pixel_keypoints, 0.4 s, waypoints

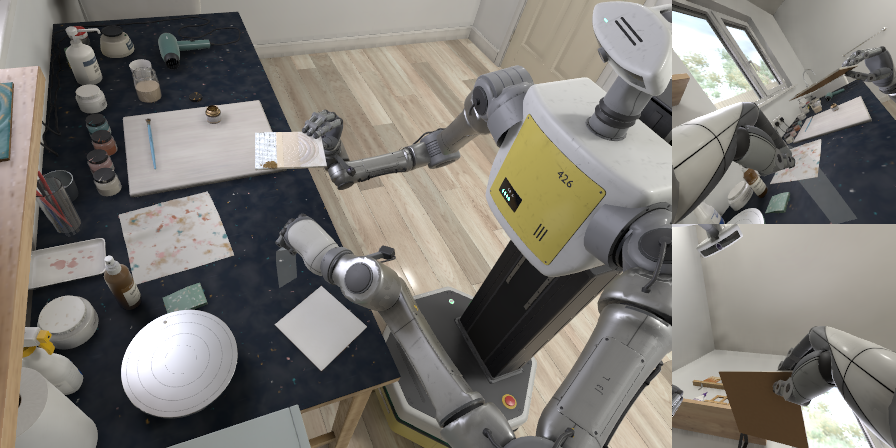R -50 -205 1031, -46 34 -82, 37 -77 -52, 0, tips 17 40 134, 23 58 136, 6 54 136, -11 52 131. L -86 37 880, -43 19 88, 58 81 11, 0, tips 17 -43 135, 18 -56 136, 7 -49 68, -11 -47 60. Camera 927, 9 -64 -76

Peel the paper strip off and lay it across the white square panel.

R501356500476373500479362500t493520492i499485494m500492495r500498499 L480511500t503478492i504521491m500501501r500500500
